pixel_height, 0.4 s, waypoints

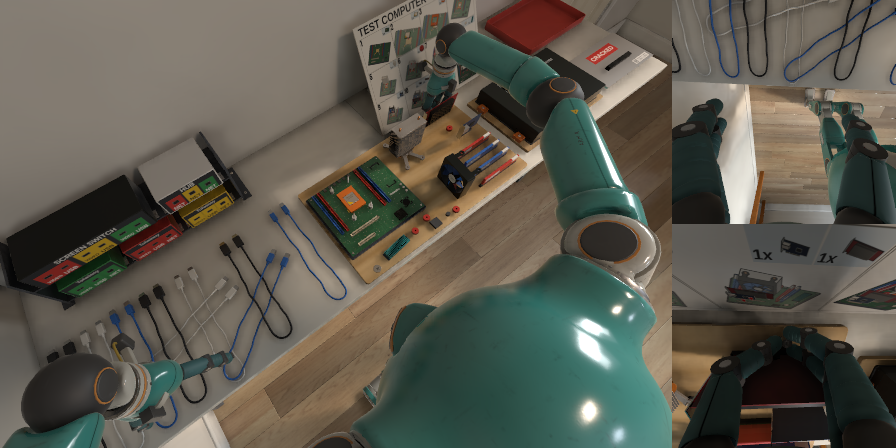R 261 767 748, 4 100 4, 76 -6 65, 2, tips 0 -10 145, 12 7 146, -12 10 147. L -274 578 -12, 0 100 0, 81 0 58, 126, tips 0 75 145, 12 -74 147, -12 -74 147. Base. Camera 795, -5 90 43, 100 5 0

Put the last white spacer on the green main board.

R439080134500500500498t500501500i500500500m500499499 L184386218 B500500500
